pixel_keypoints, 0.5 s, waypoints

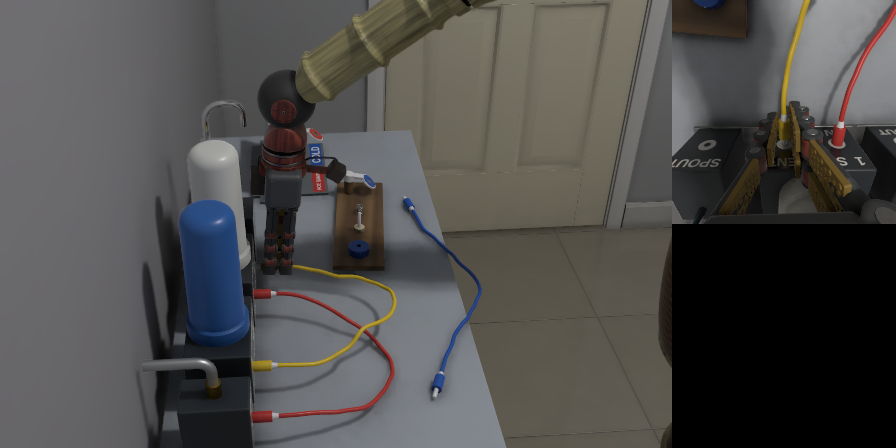R -92 55 1355, -8 83 56, 10 56 -82, 13. Camera 1717, -1 -83 -56

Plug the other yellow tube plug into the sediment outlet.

R433452499426542494426553502
